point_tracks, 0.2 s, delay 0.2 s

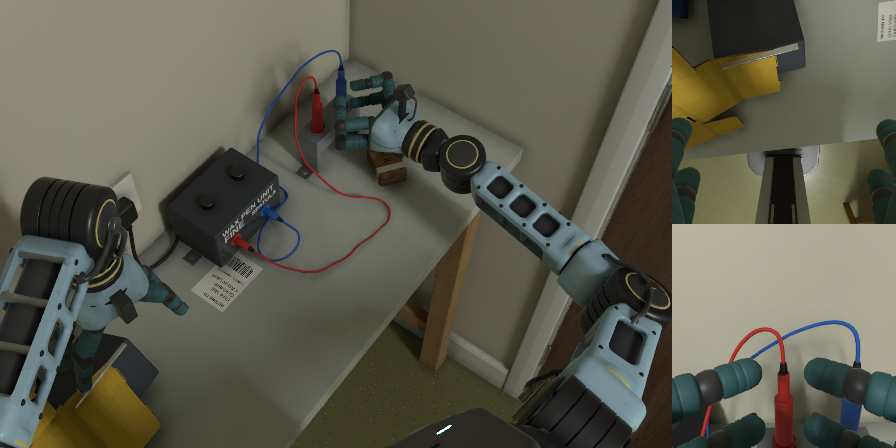R 5 -193 1255, -80 -49 35, 60 -65 46, 21, tips 19 -19 109, 19 18 109, -19 19 109, -19 -19 109. L -238 122 922, 0 58 82, 70 -58 41, 112, tips 19 66 131, 19 -66 131, -19 -66 131, -19 66 131. Base. Camera 1093, 0 -58 -82
0: (403.6, 131.9, 1.213)
1: (330.1, 104.1, 1.246)
2: (346.4, 88.3, 1.265)
3: (0.019, -0.019, 0.109)
4: (0.019, 0.018, 0.109)
5: (-0.019, 0.019, 0.109)
6: (-0.019, -0.019, 0.109)
10: (96.5, 275.3, 0.824)
11: (168.4, 295.6, 0.949)
12: (72.7, 370.5, 0.895)
13: (0.019, 0.066, 0.131)
14: (0.019, -0.066, 0.131)
15: (-0.019, -0.066, 0.131)
16: (-0.019, 0.066, 0.131)
base: (0.000, 0.000, 0.000)

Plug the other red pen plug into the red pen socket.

0: (425.0, 136.0, 1.187)
1: (349.3, 107.6, 1.219)
2: (365.5, 91.4, 1.238)
6: (-0.019, -0.018, 0.109)
10: (96.3, 275.3, 0.825)
11: (168.1, 295.6, 0.950)
12: (72.4, 370.4, 0.896)
